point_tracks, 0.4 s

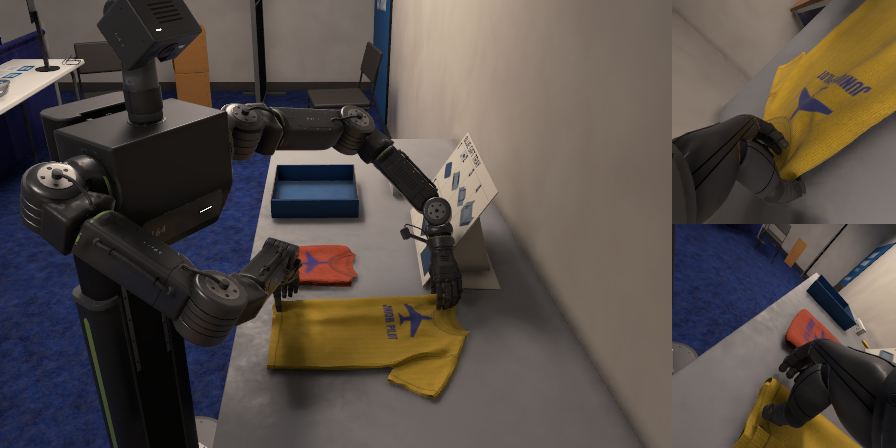R -131 180 1360, 0 89 46, -3 -46 89, 45, tips 13 10 104, 18 68 105, 3 68 105, -11 66 102, -24 67 92. L 238 175 1370, -1 89 46, -13 -46 88, 45, tips 12 -10 104, 17 -68 105, 3 -68 105, -11 -67 102, -24 -67 92. Base. Camera 808, 1 -89 -46
0: (276.4, 255.5, 1.305)
1: (277.9, 308.2, 1.331)
2: (279.5, 292.2, 1.389)
3: (0.013, 0.010, 0.104)
4: (0.018, 0.068, 0.105)
5: (0.003, 0.068, 0.105)
6: (-0.011, 0.066, 0.102)
7: (-0.024, 0.067, 0.092)
10: (441.0, 253.4, 1.315)
11: (432.5, 289.8, 1.399)
12: (440.3, 305.6, 1.341)
13: (0.012, -0.010, 0.104)
14: (0.017, -0.068, 0.105)
15: (0.003, -0.068, 0.105)
16: (-0.011, -0.067, 0.102)
17: (-0.024, -0.067, 0.092)
base: (0.000, 0.000, 0.000)

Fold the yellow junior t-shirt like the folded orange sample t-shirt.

0: (276.6, 254.1, 1.308)
1: (278.1, 306.5, 1.334)
2: (279.7, 290.9, 1.391)
3: (0.013, 0.011, 0.104)
4: (0.018, 0.067, 0.105)
6: (-0.011, 0.068, 0.102)
7: (-0.023, 0.069, 0.092)
10: (440.5, 251.9, 1.318)
11: (432.1, 288.4, 1.401)
12: (439.7, 303.8, 1.345)
13: (0.013, -0.011, 0.104)
14: (0.017, -0.067, 0.105)
16: (-0.011, -0.068, 0.102)
17: (-0.023, -0.069, 0.092)
